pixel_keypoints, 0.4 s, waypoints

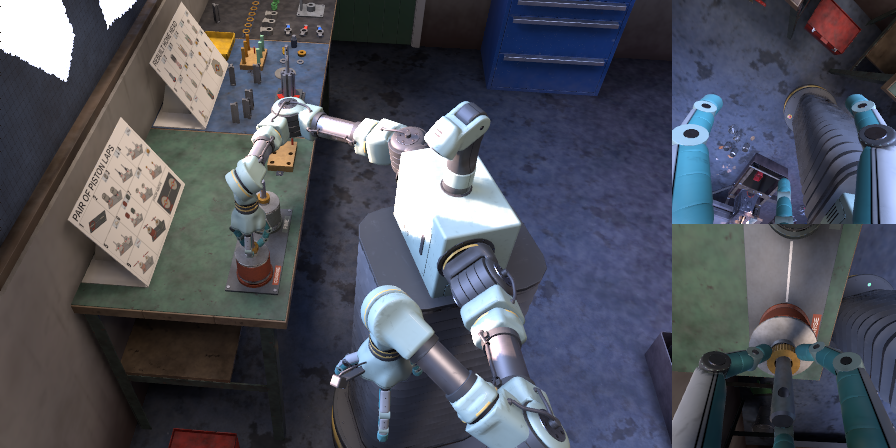R -230 60 1660, -3 69 72, 87 38 -33, 31, tips 0 -24 146, 20 11 146, -21 12 146. L 79 300 1095, -2 68 73, -87 -37 32, 142, tips 0 82 147, 71 -41 147, -71 -41 147. Base. Camera 1390, 2 -68 -73

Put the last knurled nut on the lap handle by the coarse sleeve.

R412485501416524504415538499t500513495i485492494m515490493 L548694500504716500584778500 B500500500
